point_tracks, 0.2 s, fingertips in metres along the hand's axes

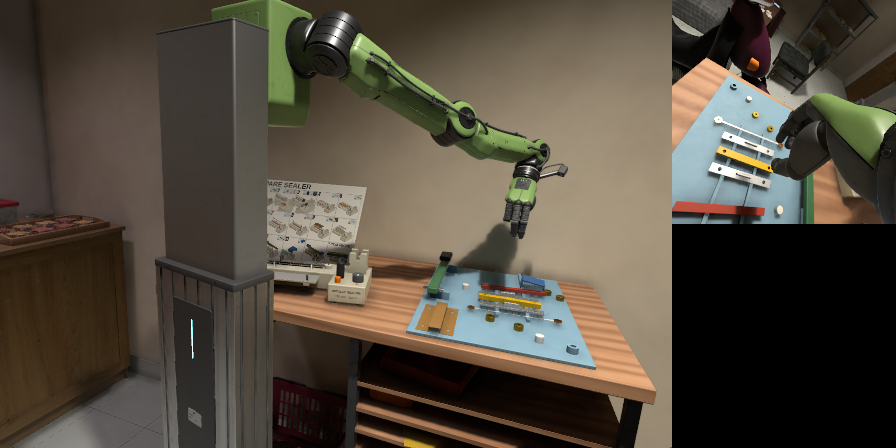R 474 19 1074, -7 97 24, -53 16 -83, 22, tips 15 28 124, 23 66 125, 6 65 125, -10 40 66. Base. Camera 1235, 4 -98 -20
0: (526.5, 184.6, 1.045)
1: (519.5, 229.1, 1.091)
2: (516.8, 232.0, 1.056)
3 thumb: (0.015, 0.028, 0.124)
4 index: (0.023, 0.066, 0.125)
5 middle: (0.006, 0.065, 0.125)
6 ring: (-0.010, 0.040, 0.066)
base: (0.000, 0.000, 0.000)

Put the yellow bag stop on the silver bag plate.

0: (526.1, 190.5, 1.045)
1: (519.1, 234.7, 1.092)
2: (516.4, 237.9, 1.056)
6 ring: (-0.010, 0.040, 0.067)
